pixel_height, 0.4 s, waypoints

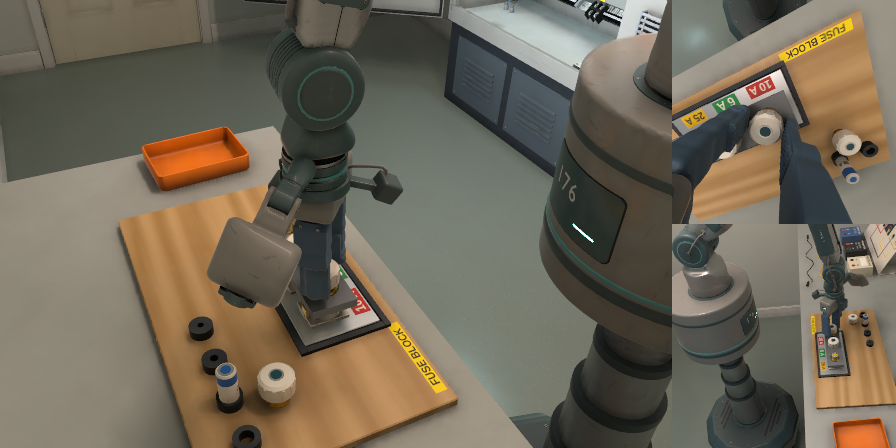R -20 486 537, 0 100 1, -28 0 -96, 43. Camera 566, 0 60 80, 100 0 0

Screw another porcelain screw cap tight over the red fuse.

R332282079499397499500
